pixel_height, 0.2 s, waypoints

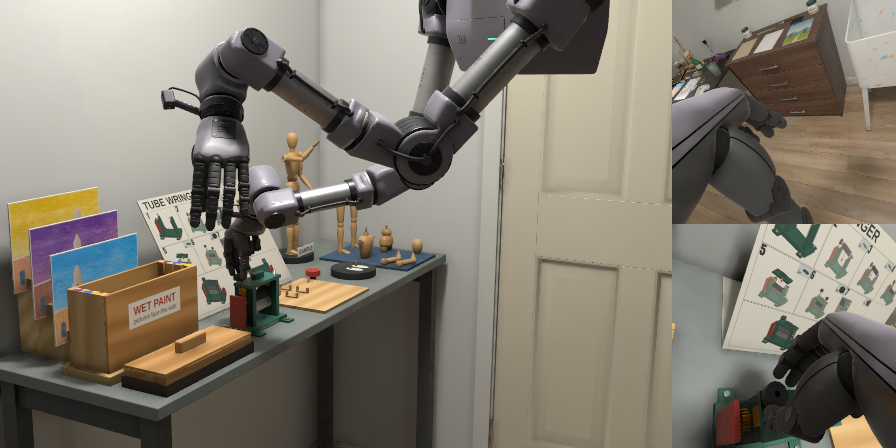R -208 471 1826, 1 100 -1, -48 1 88, 28, tips 15 25 124, 22 68 125, 5 68 125, -12 42 59, -27 39 54. L -189 228 1224, -12 99 -2, -15 0 99, 96, tips 15 12 123, 26 -105 124, 5 -106 125, -16 -106 122, -40 -102 103. Base. Camera 601, 0 20 98, 100 0 0

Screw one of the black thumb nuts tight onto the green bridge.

R238270131500440501500i500501500m500501500r500499505l501499504 L202211373500500500500t500500500 B500500500
